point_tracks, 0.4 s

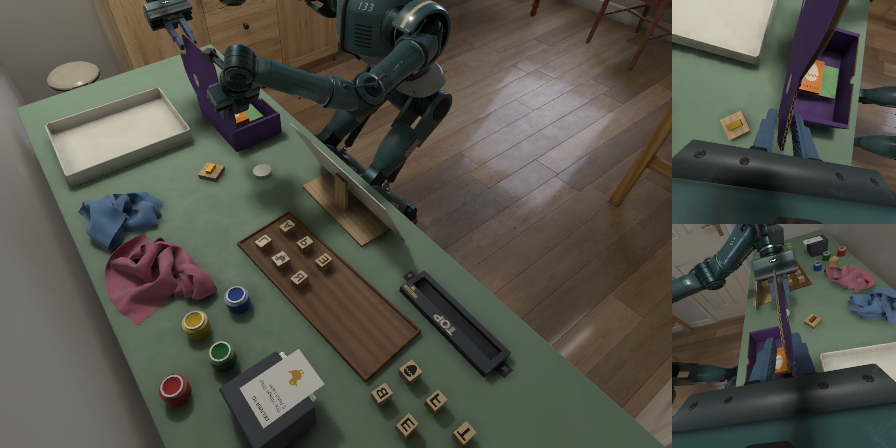R -382 -465 1132, 52 84 -11, -81 45 -38, 22. L -263 -280 1097, -31 22 92, 81 -45 38, 22. Base. Camera 788, -1 -65 -76
0: (162.9, 4.0, 1.145)
1: (193.3, 38.7, 1.141)
2: (177.9, 43.6, 1.124)
10: (234.0, 85.5, 0.987)
11: (236.6, 107.2, 1.106)
12: (221.3, 113.2, 1.089)
base: (0.000, 0.000, 0.000)

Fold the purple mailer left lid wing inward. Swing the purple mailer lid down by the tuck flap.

0: (164.6, 6.8, 1.144)
1: (194.5, 41.7, 1.138)
2: (180.2, 46.3, 1.123)
10: (233.7, 88.2, 0.997)
11: (235.7, 109.5, 1.116)
12: (221.6, 115.0, 1.101)
